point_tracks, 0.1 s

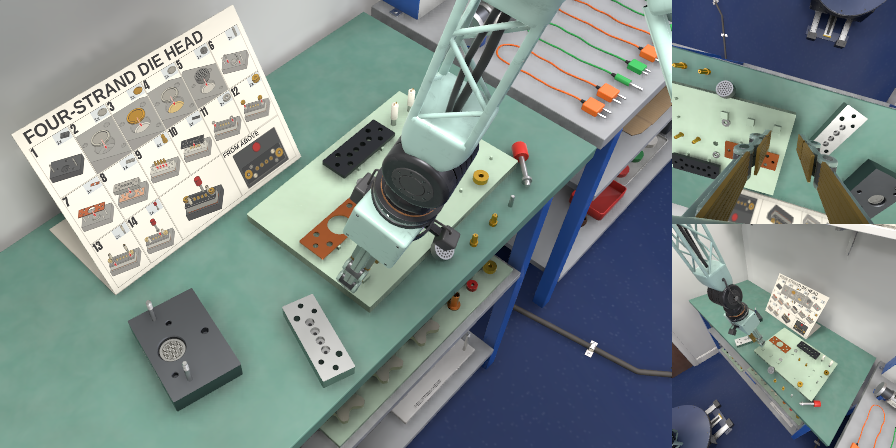R 41 62 1149, -19 40 90, -59 68 -43, 52. Camera 1041, 0 -61 -79
0: (381.4, 232.7, 1.041)
1: (375.3, 247.2, 1.164)
2: (348.0, 280.3, 1.133)

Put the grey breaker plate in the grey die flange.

0: (386.8, 231.4, 1.043)
1: (379.9, 245.4, 1.166)
2: (352.8, 278.4, 1.135)
